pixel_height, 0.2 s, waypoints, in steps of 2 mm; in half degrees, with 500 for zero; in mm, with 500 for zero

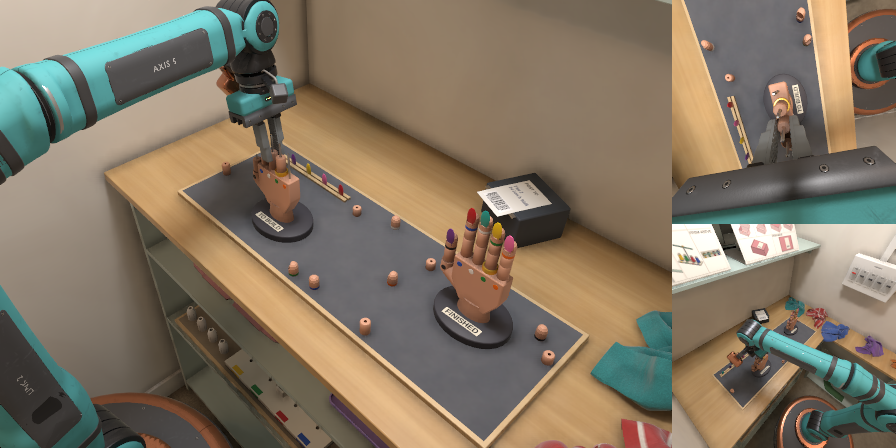R -116 584 868, 12 98 -12, -72 0 -69, 17. Camera 1604, 0 66 75, 100 0 0

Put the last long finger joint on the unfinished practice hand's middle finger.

R272151510500500500515
